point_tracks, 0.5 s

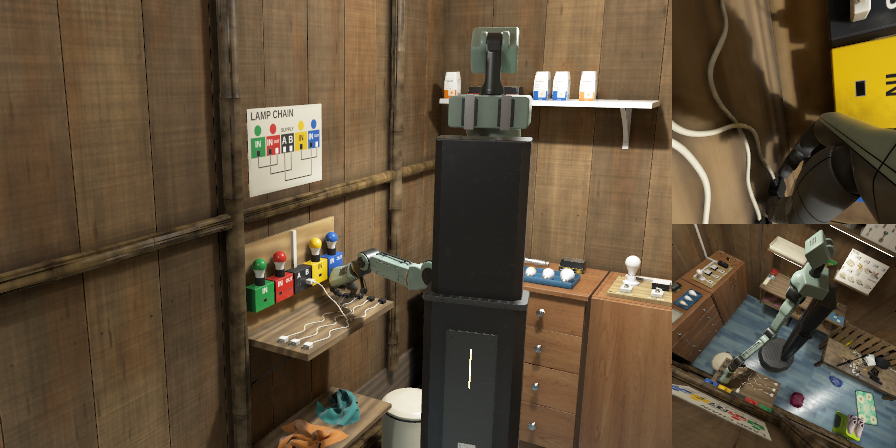R 36 266 2527, 18 58 79, -96 -7 27, 14, tips 19 33 148, 20 80 150, 8 52 89, -13 48 79. Base. Camera 843, 0 -97 -22
0: (338.9, 276.5, 2.431)
1: (348.7, 293.2, 2.522)
2: (340.0, 292.4, 2.531)
3: (0.019, 0.033, 0.148)
4: (0.020, 0.080, 0.150)
5: (0.008, 0.052, 0.089)
6: (-0.013, 0.048, 0.079)
base: (0.000, 0.000, 0.000)

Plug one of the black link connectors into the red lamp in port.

0: (338.9, 276.6, 2.431)
1: (347.8, 293.2, 2.523)
2: (340.9, 292.6, 2.530)
3: (0.020, 0.037, 0.149)
4: (0.021, 0.073, 0.150)
